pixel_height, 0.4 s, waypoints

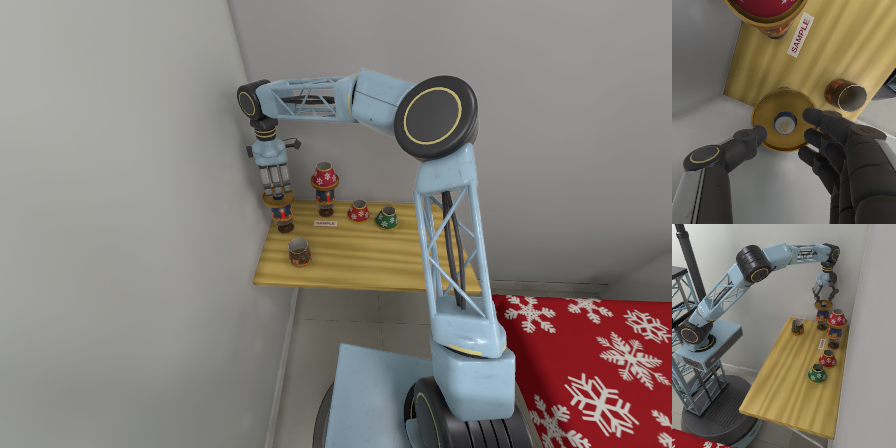R -212 496 635, -3 100 -2, 33 0 -94, 50, tips 0 -35 176, 30 33 178, 0 38 178, -30 33 178. Base. Head 10 48. Camera 724, 0 74 67, 100 0 0

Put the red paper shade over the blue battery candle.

R292168283501517503516t500489500i500512500m500507500r500511500
